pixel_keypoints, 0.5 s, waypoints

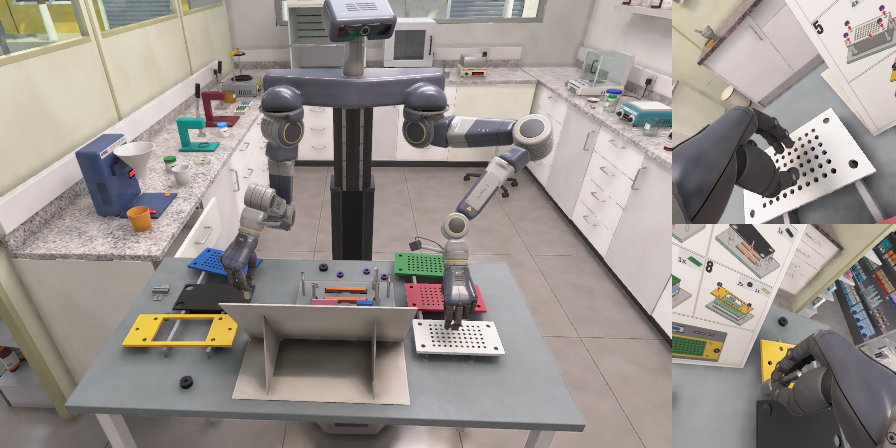R -241 163 1109, 1 86 52, -50 45 -74, 0, tips 15 37 124, 24 52 125, 7 52 124, -10 42 56, -22 42 51. L 288 243 1061, 2 88 48, 3 -48 88, 24, tips 15 -27 124, 23 -66 126, 6 -67 125, -10 -40 66, -21 -39 59. Base. Camera 854, -2 -85 -52

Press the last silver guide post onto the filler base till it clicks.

R446501545451553540448558546t501511497i498494498m499494497r500499501l501499501 L619592498611638501615658495t500500500i500499500m500499500r500500500l500500500 B500500500
